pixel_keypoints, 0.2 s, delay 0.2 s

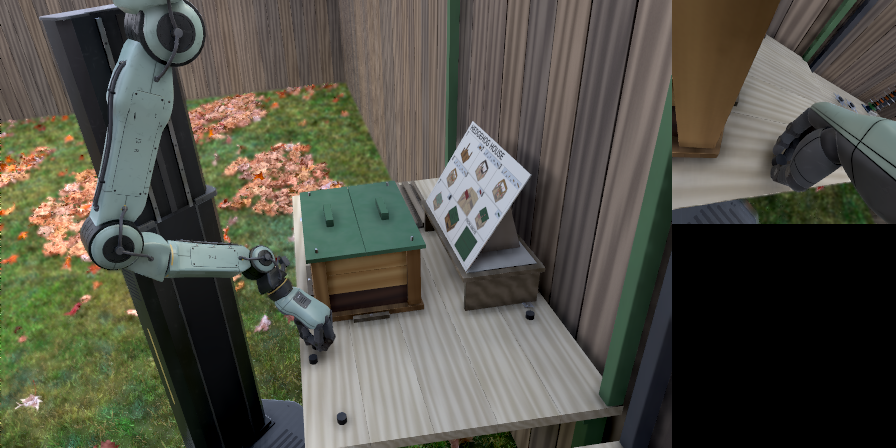R -49 299 1301, 9 87 49, 91 13 -40, 16, tips 19 34 149, 31 68 151, 8 70 150, -13 48 80. Base. Camera 897, -9 -87 -49

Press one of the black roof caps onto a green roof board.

R473573479474631478481633483t501515497i499496497m499493497r500500494
